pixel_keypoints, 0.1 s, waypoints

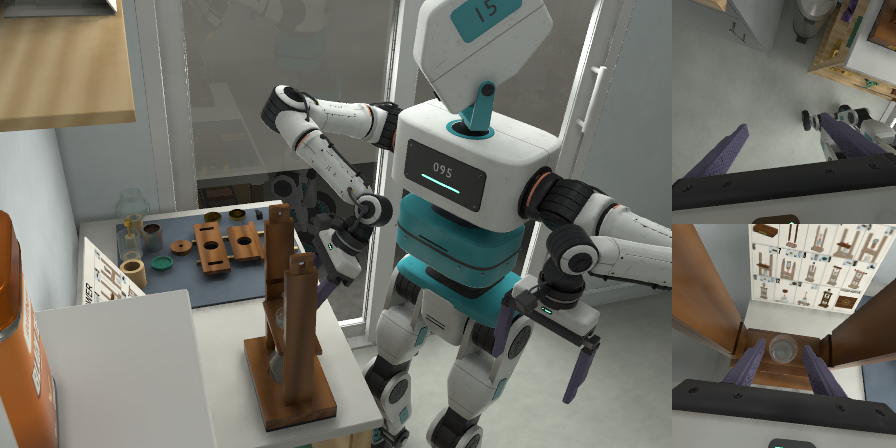R -85 167 1251, -61 75 28, -30 -53 79, 66. L 341 255 1066, -5 84 54, -69 -42 58, 128. Base. Camera 1042, 5 -84 -54

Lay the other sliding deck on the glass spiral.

R516543513488633505473582520 L711640500 B500500500
